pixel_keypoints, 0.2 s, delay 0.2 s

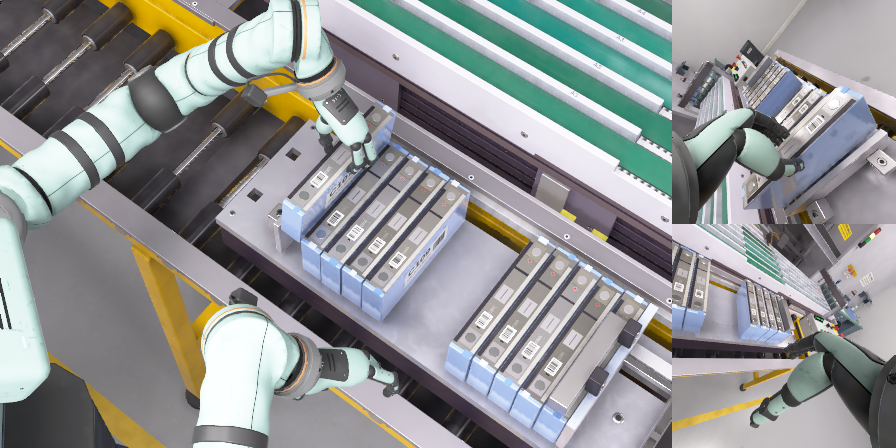R 7 184 1161, 1 49 87, 99 -11 5, 81, tips 13 -10 103, 18 89 104, 3 90 105. L 7 -91 1372, -6 43 90, -79 -58 22, 28, tips 14 -20 105, 19 -60 105, 4 -60 105. Camera 1498, -1 -48 -87

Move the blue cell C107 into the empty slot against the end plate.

R505683499461752500550736500 L499329520490396516509415517t503469488i498522492m500511496
